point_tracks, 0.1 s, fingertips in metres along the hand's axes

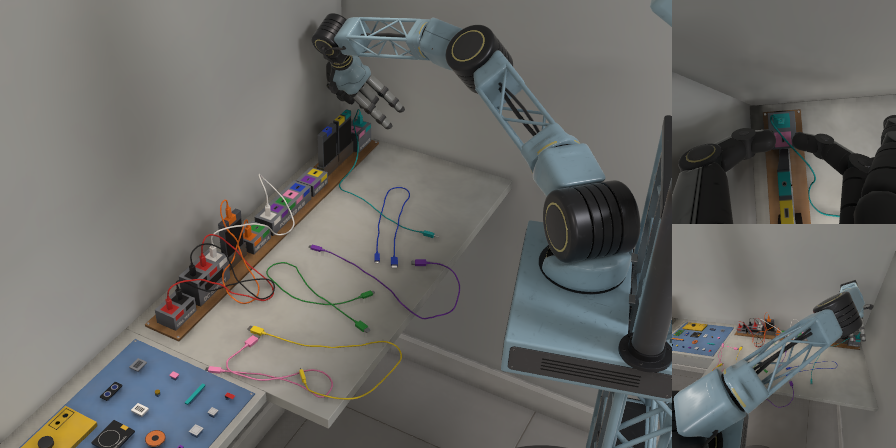R 58 -328 2592, 24 51 83, 79 39 -47, 19, tips 0 -22 158, 30 125 157, 0 21 160, -30 125 157. Base. Camera 2290, -2 -79 -61
0: (346.2, 74.8, 2.493)
1: (350.7, 100.5, 2.602)
2: (362.2, 105.3, 2.583)
3 thumb: (0.000, -0.022, 0.158)
4 index: (0.030, 0.125, 0.157)
5 middle: (0.000, 0.021, 0.160)
6 ring: (-0.030, 0.125, 0.157)
base: (0.000, 0.000, 0.000)

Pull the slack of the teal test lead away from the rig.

0: (346.1, 74.4, 2.492)
1: (350.6, 100.3, 2.600)
2: (362.1, 105.1, 2.582)
6 ring: (-0.030, 0.124, 0.157)
